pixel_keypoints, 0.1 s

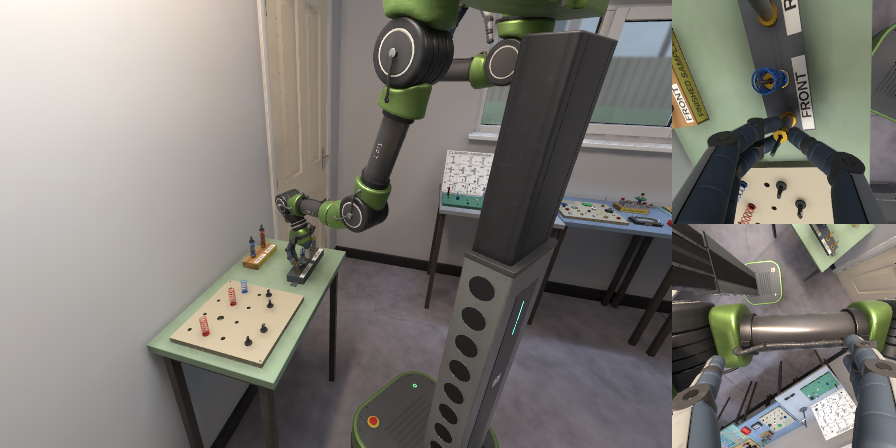R 402 -567 959, -2 90 43, -63 -34 70, 126, tips 0 -75 146, 12 74 147, -12 74 147. L -145 139 1169, -18 84 52, 81 43 -40, 5, tips 0 12 145, 12 -10 146, -12 -10 147. Base. Camera 1537, 2 -90 -43

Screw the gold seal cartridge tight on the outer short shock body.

R637154500 L460517492461556499460552499t500492497i500505498m500506497 B500500500
